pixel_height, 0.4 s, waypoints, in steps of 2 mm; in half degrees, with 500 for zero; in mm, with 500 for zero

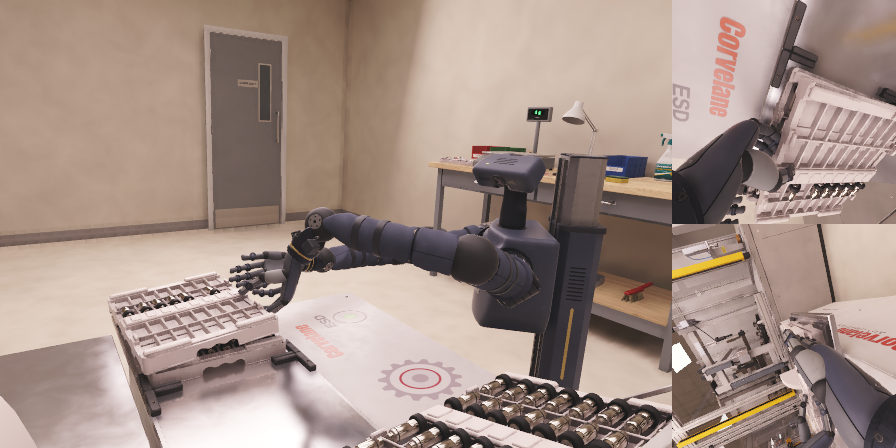R -174 312 1118, -29 -62 -73, -79 58 -17, 28, tips 56 104 74, 26 141 100, 5 153 102, -18 145 97, -40 123 85. L -176 365 930, -95 30 -3, -30 -95 3, 27, tips 15 -35 124, 20 -77 125, 4 -77 125, -12 -80 121, -28 -53 109. Camera 1158, 1 21 98, 100 -4 0

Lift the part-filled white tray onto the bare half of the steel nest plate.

R261248423500500500499t500501500i500503497m500500500r500500500l500500500 L251297396500502500497t500495500i500498500m500499500r500500500l500500500
